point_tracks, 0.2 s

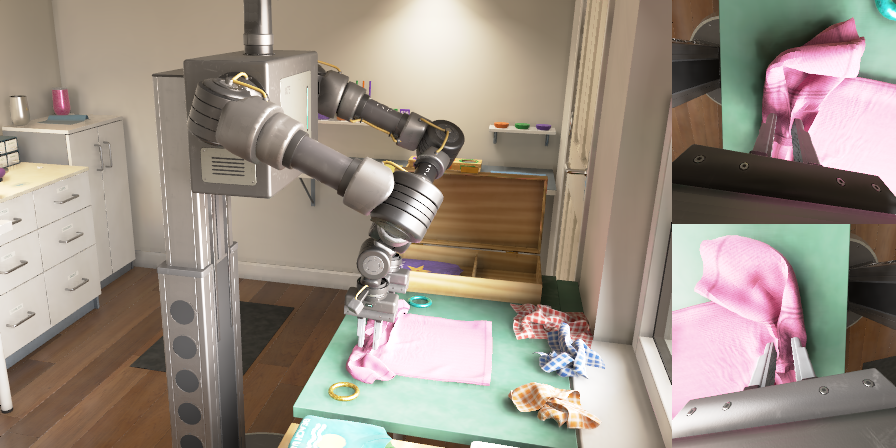R 72 263 1496, -5 92 39, -97 -14 22, 22. L 109 222 1627, -9 96 26, 96 14 -22, 22. Base. Camera 742, 1 -95 -31
0: (371.1, 293.7, 1.450)
1: (376.7, 342.6, 1.492)
2: (358.2, 339.2, 1.501)
10: (385.0, 267.6, 1.596)
11: (388.4, 315.8, 1.623)
12: (371.3, 312.7, 1.632)
base: (0.000, 0.000, 0.000)

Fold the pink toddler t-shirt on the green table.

0: (371.1, 293.7, 1.450)
1: (375.9, 342.5, 1.492)
2: (359.1, 339.5, 1.501)
10: (385.0, 267.6, 1.596)
11: (387.4, 315.6, 1.623)
12: (372.3, 312.9, 1.631)
